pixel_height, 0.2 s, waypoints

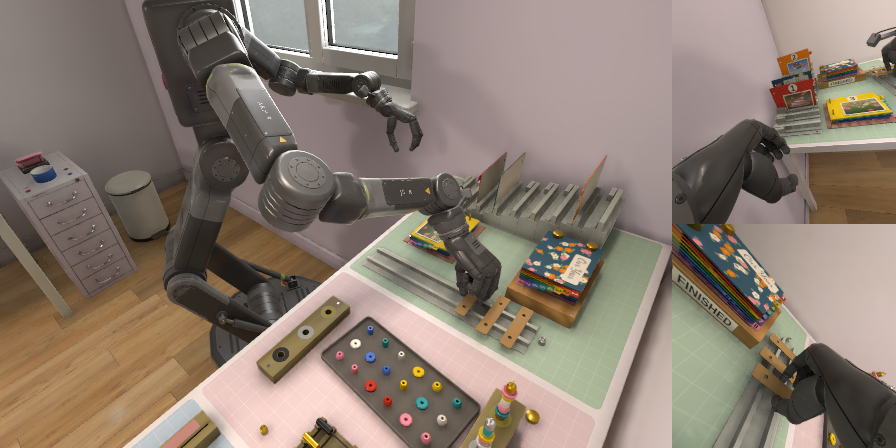R 238 605 534, -8 98 -17, 75 -5 -66, 10, tips 15 29 124, 15 63 125, 6 43 72, -10 40 64, -22 39 58. L 170 529 1061, 5 93 -37, -94 18 30, 31, tips 15 -24 124, 21 -70 125, 4 -69 125, -12 -70 122, -28 -72 109. Base. Camera 644, -4 60 80, 100 7 0

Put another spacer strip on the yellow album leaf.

R473280070500492499497t500501500i500498500m500500501r500500501l500500501 L403146116i500500500m500500500l500500500 B500500500
